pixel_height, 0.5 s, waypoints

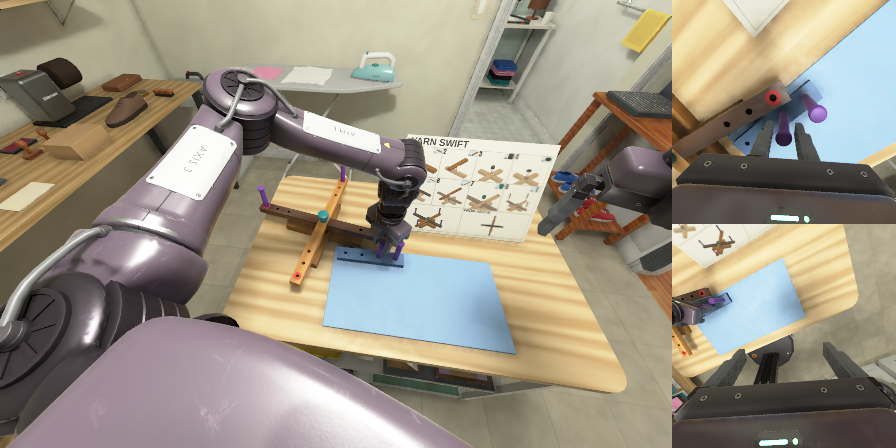R 354 266 184, 0 100 0, 88 0 -47, 110. L 128 554 376, 0 100 0, 60 0 -80, 30. Base. Head 28 51. Camera 641, 0 78 63, 100 0 0

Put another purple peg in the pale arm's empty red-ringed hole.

R597241375 L381244086500500500470 B500500500
